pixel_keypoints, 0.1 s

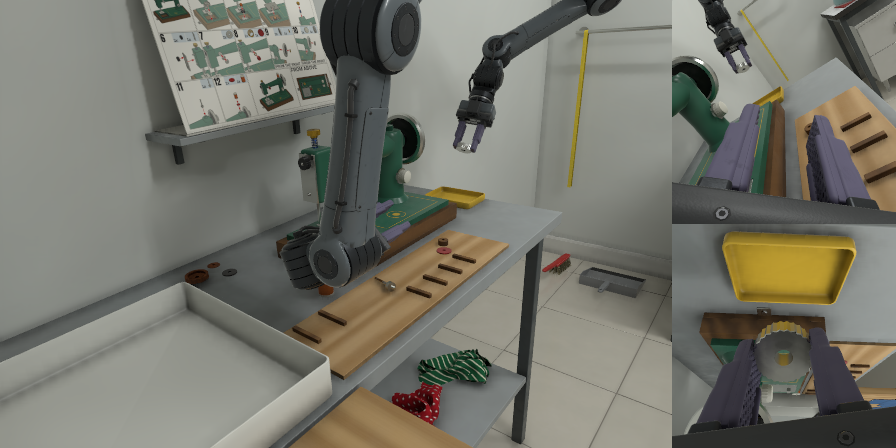R 359 -219 1316, -35 93 -11, 85 26 -47, 38. L 101 -10 837, 68 -31 67, 58 78 -22, 38. Base. Camera 449, -7 -93 -36

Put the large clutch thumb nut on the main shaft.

R639324505615376494632382501 L511524500
